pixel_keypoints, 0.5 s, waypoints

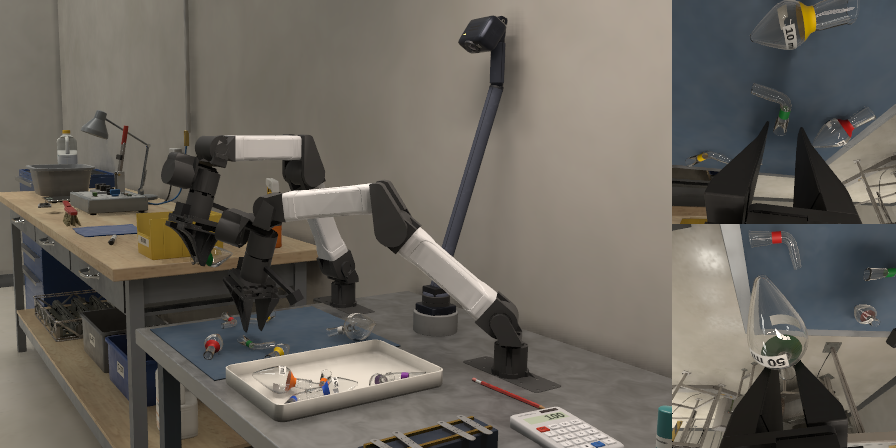R -299 80 1667, -26 97 -3, 70 17 -70, 18. L -169 209 1549, -25 91 34, -80 0 -60, 33. Camera 1331, 1 -99 -14

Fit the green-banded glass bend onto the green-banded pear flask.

R379474500361550499369555501 L428597504406674506425671503
